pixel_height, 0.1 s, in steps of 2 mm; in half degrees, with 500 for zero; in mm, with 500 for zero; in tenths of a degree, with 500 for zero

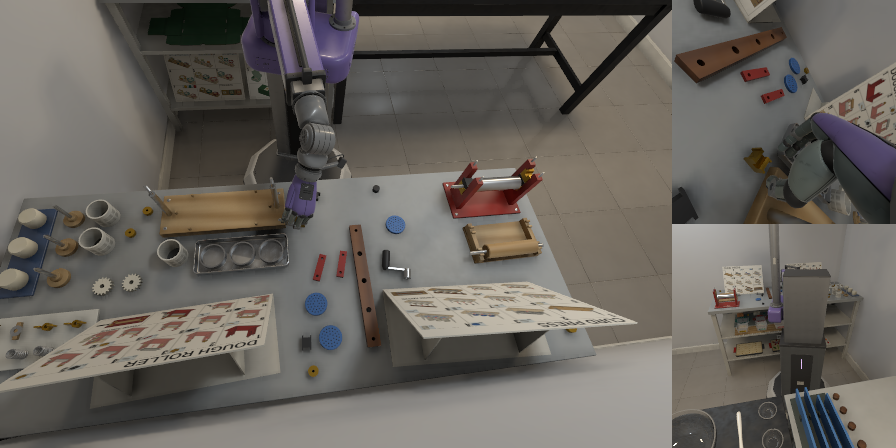R -54 781 403, -35 93 10, 5 12 -99, 37, tips 15 22 122, 21 73 123, 4 74 123, -13 74 120, -28 76 108. Base. Camera 1705, 6 90 43, 100 -7 0

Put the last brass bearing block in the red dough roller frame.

R298215455500504500486t501513497i500494499m501496499r500497500l500499500 B500500500
